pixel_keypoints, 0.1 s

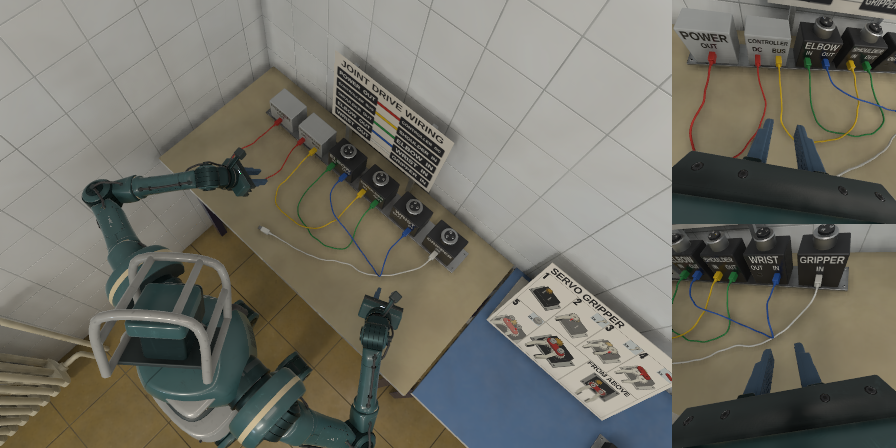R 142 204 1363, 22 -36 91, 94 33 -10, 30. L -236 -146 1465, 55 -9 83, 54 80 -27, 30. Base. Camera 2262, 3 -35 -93

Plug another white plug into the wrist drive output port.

R526620514522583513538589514 L395429500
